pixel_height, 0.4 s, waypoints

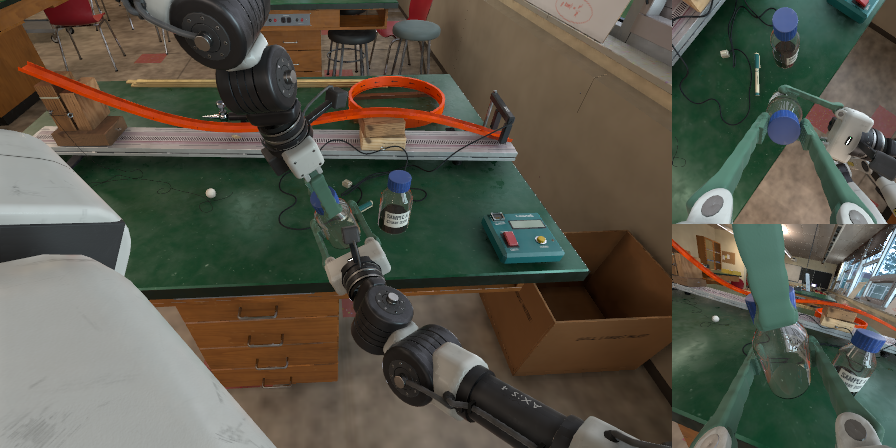R 0 483 514, -26 11 96, 89 -35 28, 66. L -22 407 488, 29 93 23, 48 7 -88, 45. Camera 587, 0 69 72, 100 0 0

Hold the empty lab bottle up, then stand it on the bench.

R334219105499500500491 L323197181476419479490
